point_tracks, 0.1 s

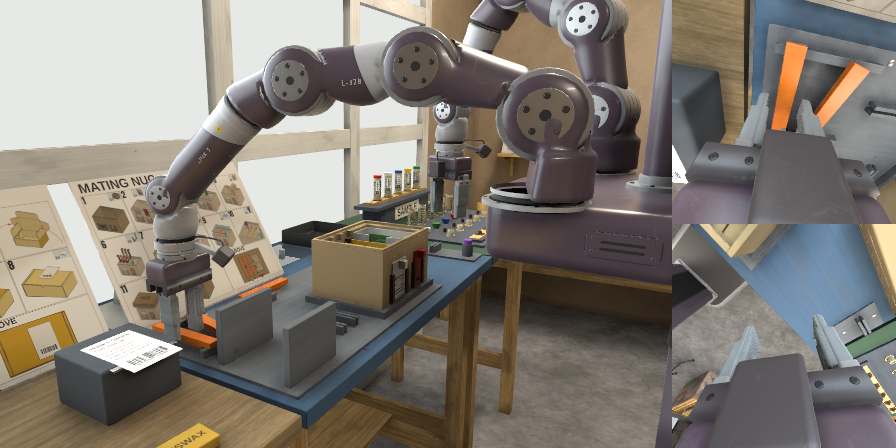R 258 -33 1187, 1 98 21, -47 -18 87, 70. L -251 171 854, 1 98 22, 53 -19 82, 38. Base. Camera 379, -1 -98 -21
0: (449.0, 156.2, 1.162)
1: (460.4, 211.8, 1.148)
2: (434.7, 205.6, 1.226)
10: (177.3, 256.4, 0.828)
11: (196.6, 320.0, 0.878)
12: (169.2, 332.6, 0.830)
base: (0.000, 0.000, 0.000)

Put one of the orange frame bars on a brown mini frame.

0: (448.9, 156.2, 1.162)
1: (460.3, 211.8, 1.148)
2: (434.6, 205.6, 1.226)
10: (177.7, 257.6, 0.828)
11: (196.6, 321.2, 0.878)
12: (169.3, 333.8, 0.830)
base: (0.000, 0.000, -0.001)
